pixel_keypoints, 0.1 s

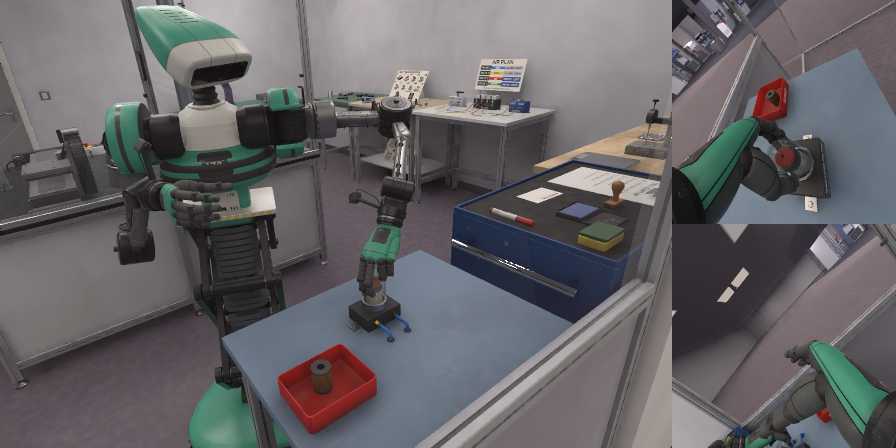R -224 -58 797, 100 -5 2, 4 33 -94, 96, tips 15 -12 123, 21 106 124, 4 106 125, -13 107 122, -28 104 102. L 89 136 942, 7 91 41, 49 -39 78, 48, tips 14 -17 124, 23 -81 125, 5 -79 125, -10 -42 56, -22 -41 51. Base. Camera 611, -7 -91 -41

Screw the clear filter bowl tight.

R323458501391443500377465501t500500500 L536516498545579486528592512t503473493i499518497m500514496r500501501l500500500 B500500500
